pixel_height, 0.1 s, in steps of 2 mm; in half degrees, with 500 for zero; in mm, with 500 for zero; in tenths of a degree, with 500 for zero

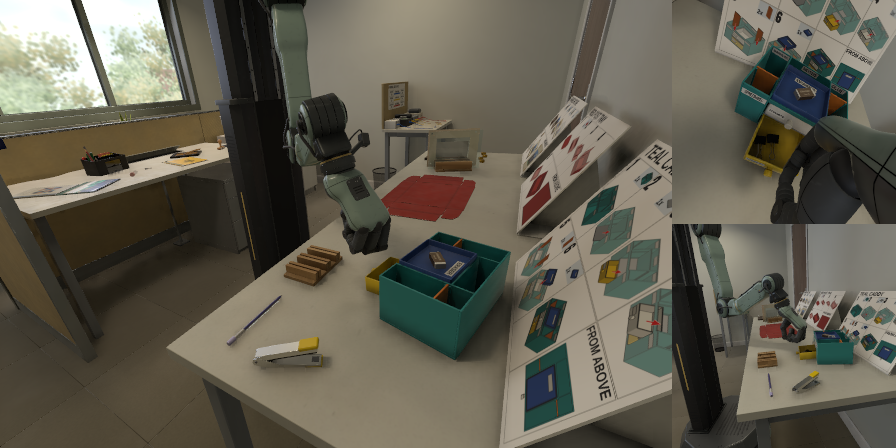R 31 305 544, -13 96 25, 59 28 -76, 0, tips 22 48 129, 25 61 130, 8 52 81, -13 49 72. Base. Camera 1154, -3 41 91, 100 7 0

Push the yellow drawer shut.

R360248423500528501500t501505497i501495497m500500496r500501497 B500500500
